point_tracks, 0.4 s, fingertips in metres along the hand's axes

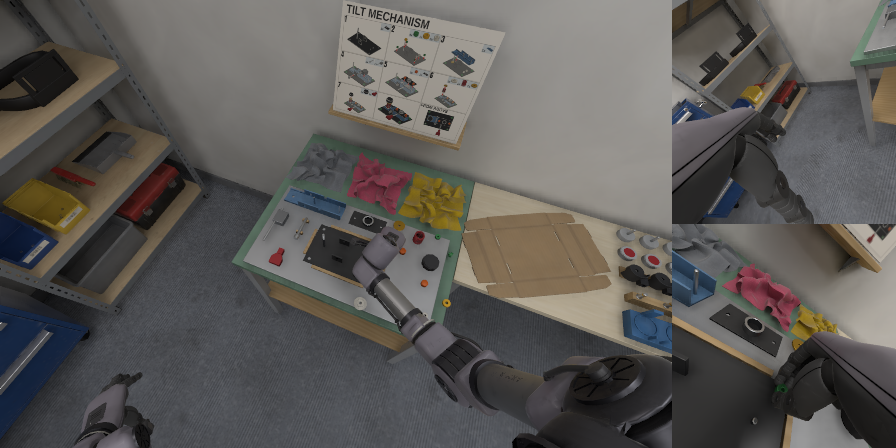R 154 81 960, -1 50 86, 50 -75 44, 9, tips 15 34 124, 21 57 126, 5 59 125, -12 43 55, -28 40 51. L -447 408 664, 0 50 87, 58 71 -41, 96, tips 15 12 123, 26 -105 124, 5 -106 125, -16 -106 122, -40 -102 103. Base. Head -36 60. Camera 1668, 0 -50 -87
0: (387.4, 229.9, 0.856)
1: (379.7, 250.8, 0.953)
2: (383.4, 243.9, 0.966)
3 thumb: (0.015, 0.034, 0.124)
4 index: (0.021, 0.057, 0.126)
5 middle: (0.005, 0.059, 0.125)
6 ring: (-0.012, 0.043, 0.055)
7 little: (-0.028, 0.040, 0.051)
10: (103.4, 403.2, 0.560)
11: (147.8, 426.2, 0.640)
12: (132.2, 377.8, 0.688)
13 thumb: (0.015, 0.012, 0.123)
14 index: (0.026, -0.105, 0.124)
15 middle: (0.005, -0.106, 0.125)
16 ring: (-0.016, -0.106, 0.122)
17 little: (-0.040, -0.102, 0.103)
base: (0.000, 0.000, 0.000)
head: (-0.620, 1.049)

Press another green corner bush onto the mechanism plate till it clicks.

0: (387.1, 230.0, 0.854)
1: (380.0, 249.9, 0.954)
2: (382.6, 245.1, 0.962)
3 thumb: (0.014, 0.046, 0.121)
4 index: (0.021, 0.052, 0.124)
5 middle: (0.005, 0.053, 0.123)
6 ring: (-0.012, 0.042, 0.056)
7 little: (-0.028, 0.041, 0.051)
10: (103.4, 403.4, 0.560)
11: (147.8, 426.4, 0.640)
12: (132.2, 377.9, 0.687)
head: (-0.618, 1.049)
